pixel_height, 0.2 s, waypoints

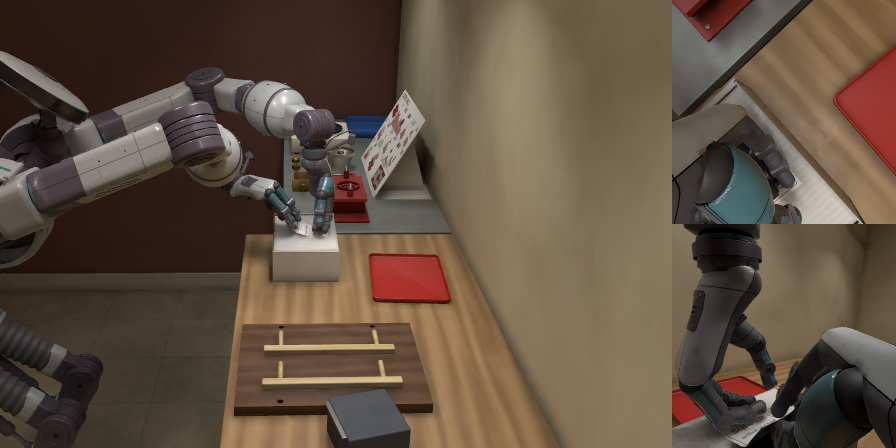R -96 748 1761, 68 73 -11, 40 -49 -78, 1, tips 21 48 151, 31 70 154, 5 69 153. L -18 747 1735, -5 69 -72, -10 -72 -68, 18, tips 22 -38 153, 30 -78 155, 6 -75 154. Base. Camera 866, 1 40 92, 100 -3 0

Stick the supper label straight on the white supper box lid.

R290218120500500500524t501483502i499507500m500511501 L320224115499500501505t500500500i500500500m499491503 B500500500
